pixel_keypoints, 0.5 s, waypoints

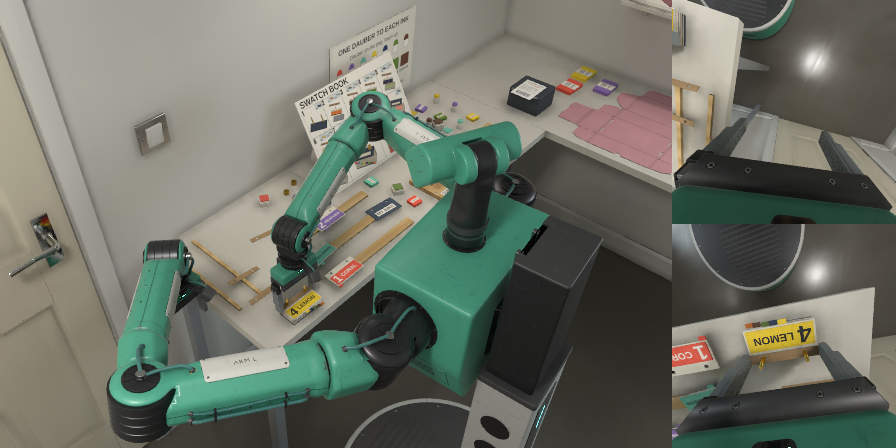R -99 178 1606, 1 74 67, -70 49 -53, 99. L -340 219 1446, 1 73 68, -60 55 -58, 106. Base. Camera 2055, 0 -74 -68

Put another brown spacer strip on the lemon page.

R457555501477585502440628499 L338591500 B500500500
